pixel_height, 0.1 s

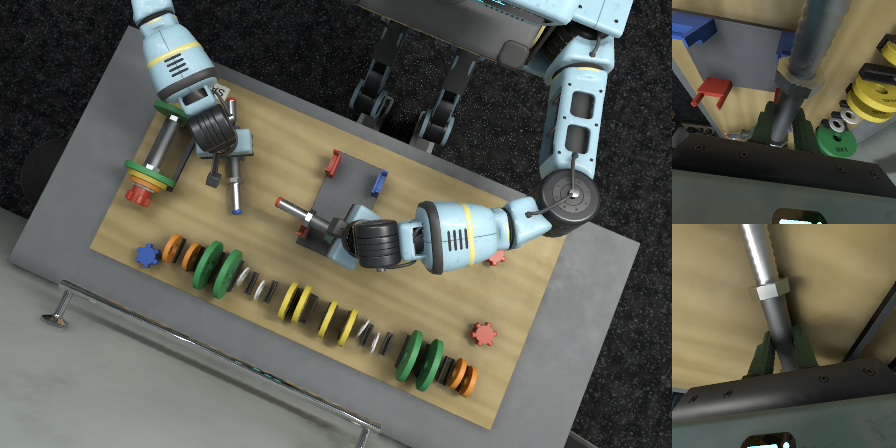R -239 1133 290, 0 100 0, -100 0 -7, 24. L -10 1020 104, -34 92 18, -48 0 -88, 24. Base. Camera 1160, -1 99 12, 100 1 0

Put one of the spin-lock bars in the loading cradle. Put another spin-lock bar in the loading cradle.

R233155027500500500476 L328231129502492502476
